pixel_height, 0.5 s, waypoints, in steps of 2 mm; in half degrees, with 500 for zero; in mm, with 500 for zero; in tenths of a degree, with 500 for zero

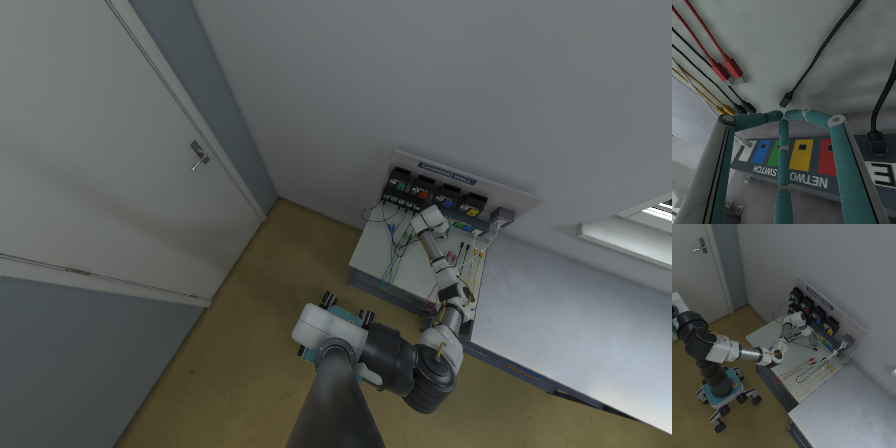R 594 1131 466, 57 82 4, -9 1 100, 4, tips 0 -8 200, 7 4 199, -7 4 200. Base. Camera 1942, 0 91 42, 100 0 0

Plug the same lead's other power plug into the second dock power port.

R445232404501500500507t500484500i498499500m502499500 B500500500
